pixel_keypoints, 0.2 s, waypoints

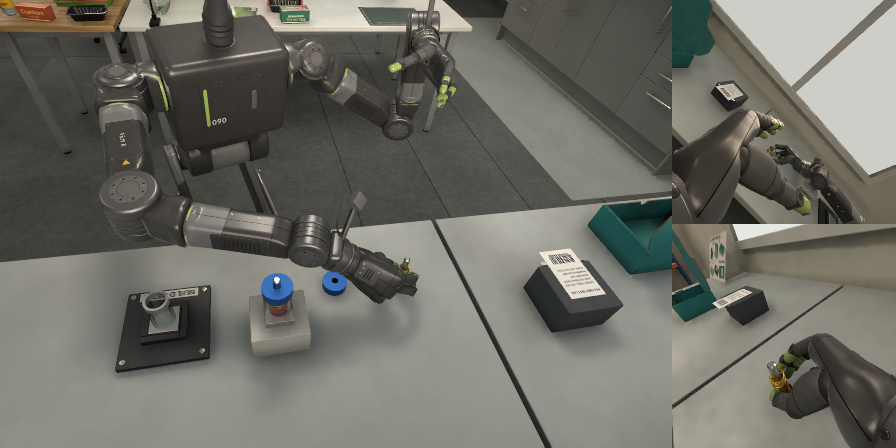R 132 97 779, 50 11 86, 68 56 -47, 23, tips 15 28 124, 24 66 125, 6 66 125, -10 41 59, -21 41 53. L 166 -292 784, -62 65 -45, -78 -53 31, 96, tips 15 12 123, 21 -106 124, 4 -106 125, -13 -107 122, -28 -104 102. Camera 668, 7 -69 -72

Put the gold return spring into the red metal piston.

R540569499555559501573582497t500497500i500503500m500504500r500500502l500499502 L610244500557266500606302500
